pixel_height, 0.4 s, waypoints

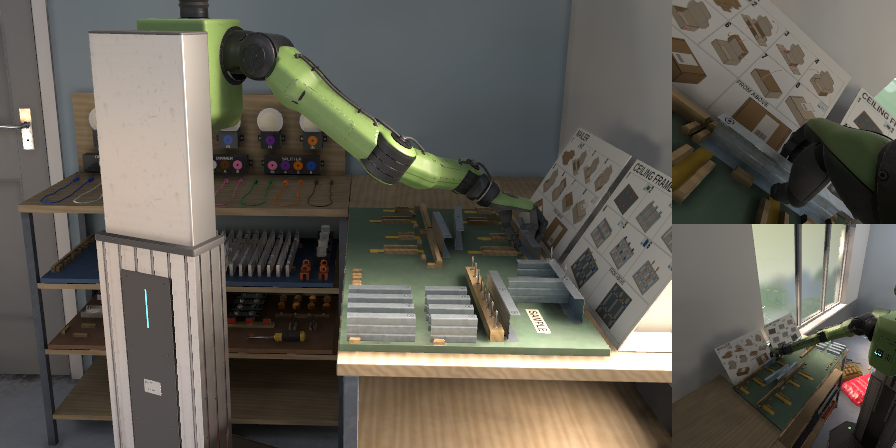R 461 529 1697, 31 95 -8, 95 -32 -3, 31, tips 15 24 124, 22 72 125, 6 69 125, -10 41 62. Base. Camera 579, 0 28 96, 100 0 0

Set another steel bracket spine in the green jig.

R524221095489510498499t500499500i502498500m500500500r500499504 B500500500
